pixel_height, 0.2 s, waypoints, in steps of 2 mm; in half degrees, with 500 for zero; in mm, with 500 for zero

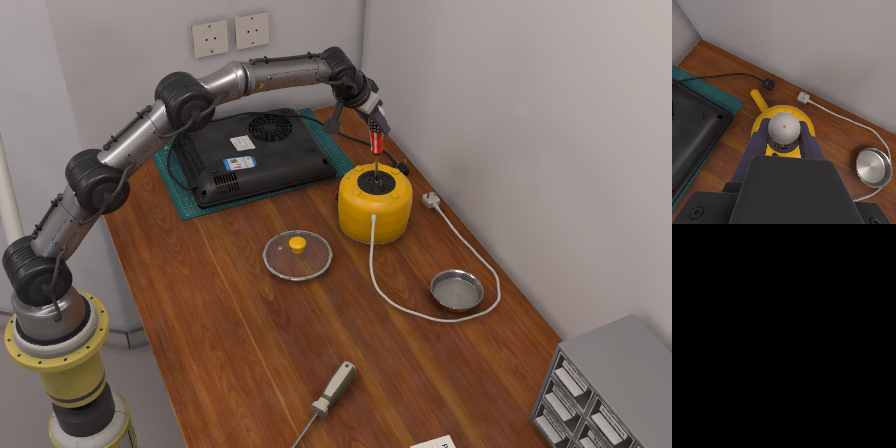R 115 908 1267, 38 82 44, 75 1 -66, 33. Camera 1934, 2 69 73, 100 -3 0

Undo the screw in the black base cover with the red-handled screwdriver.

R375125511496464498467
